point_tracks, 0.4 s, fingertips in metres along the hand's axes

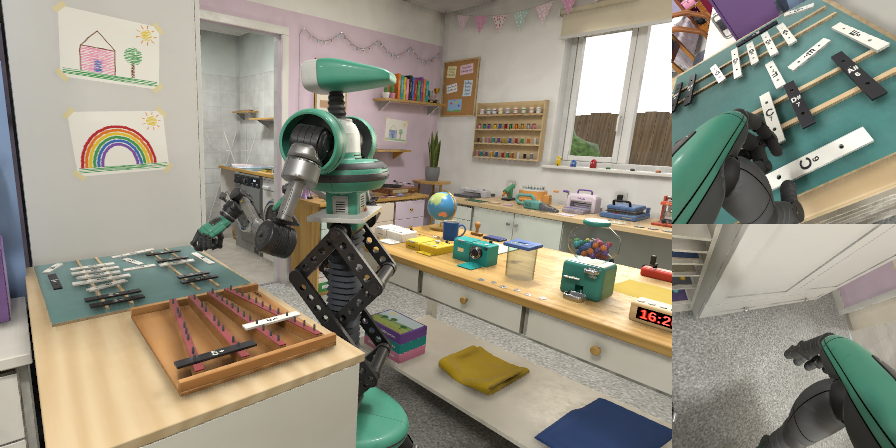R -216 7 1810, 24 94 25, -93 15 33, 96, tips 15 -12 123, 21 106 124, 4 106 125, -13 107 122, -28 104 102. L -445 96 1467, -16 92 34, 76 -11 64, 16, tips 17 -25 106, 17 -69 108, 6 -43 74, -10 -40 66, -21 -39 60. Base. Camera 442, 3 -98 -20
0: (276.7, 197.9, 1.780)
1: (296.6, 222.6, 1.791)
2: (272.4, 226.6, 1.829)
3 thumb: (0.015, -0.012, 0.123)
4 index: (0.021, 0.106, 0.124)
5 middle: (0.004, 0.106, 0.125)
6 ring: (-0.013, 0.107, 0.122)
7 little: (-0.028, 0.104, 0.102)
10: (208.7, 218.6, 1.426)
11: (211.5, 250.0, 1.479)
12: (201.5, 251.5, 1.455)
13 thumb: (0.017, -0.025, 0.106)
14 index: (0.017, -0.069, 0.108)
15 middle: (0.006, -0.043, 0.074)
16 ring: (-0.010, -0.040, 0.066)
17 little: (-0.021, -0.039, 0.060)
base: (0.000, 0.000, 0.000)

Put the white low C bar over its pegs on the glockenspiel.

0: (276.7, 197.9, 1.779)
1: (296.6, 222.6, 1.791)
2: (272.4, 226.6, 1.829)
10: (208.7, 221.4, 1.427)
11: (211.6, 252.5, 1.480)
12: (201.6, 254.1, 1.458)
13 thumb: (0.017, -0.026, 0.107)
14 index: (0.017, -0.069, 0.107)
15 middle: (0.006, -0.044, 0.074)
